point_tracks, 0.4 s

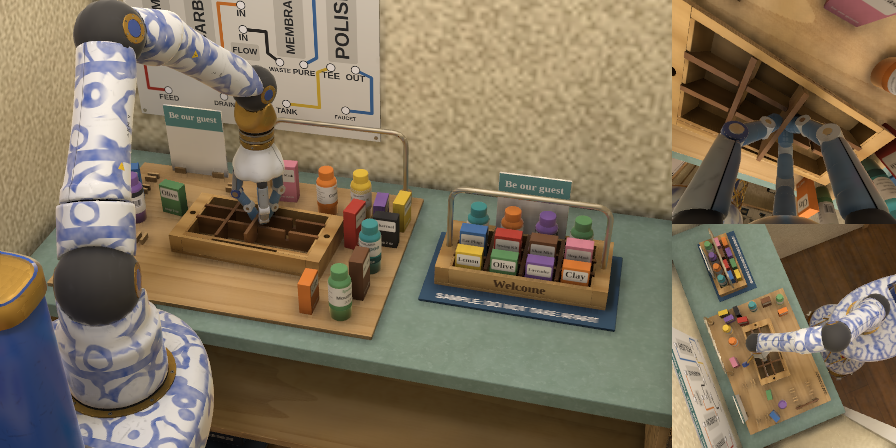R -133 -17 1790, 0 82 58, 95 18 -26, 1, tips 0 -10 147, 5 6 145, -5 5 145. Base. Camera 1091, -3 -81 -58
0: (257.0, 155.8, 1.721)
1: (254.7, 212.6, 1.793)
2: (265.7, 214.7, 1.787)
3: (0.000, -0.010, 0.147)
4: (0.005, 0.006, 0.145)
5: (-0.005, 0.005, 0.145)
base: (0.000, 0.000, 0.000)

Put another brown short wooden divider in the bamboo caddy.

0: (256.9, 155.7, 1.721)
1: (254.8, 212.6, 1.793)
2: (265.3, 214.6, 1.788)
3: (0.000, 0.000, 0.142)
4: (-0.005, -0.001, 0.138)
5: (0.005, -0.002, 0.138)
